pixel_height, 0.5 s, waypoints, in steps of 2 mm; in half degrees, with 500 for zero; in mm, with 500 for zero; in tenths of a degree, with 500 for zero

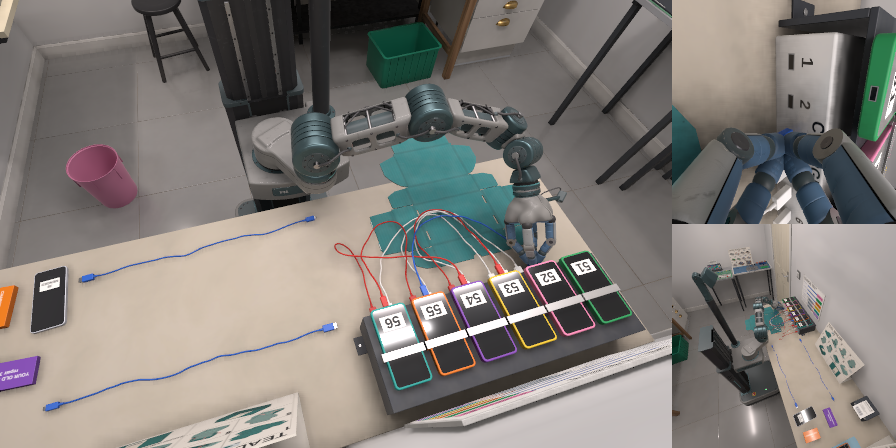R 513 805 380, 21 65 -73, -55 -54 -64, 0, tips 0 -9 158, 10 0 159, 0 9 159, -10 0 159. Base. Camera 1668, 2 86 50, 100 -2 0

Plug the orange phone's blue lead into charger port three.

R531256431499500499500t500505497i490500495m500490495r510500495 B500500500
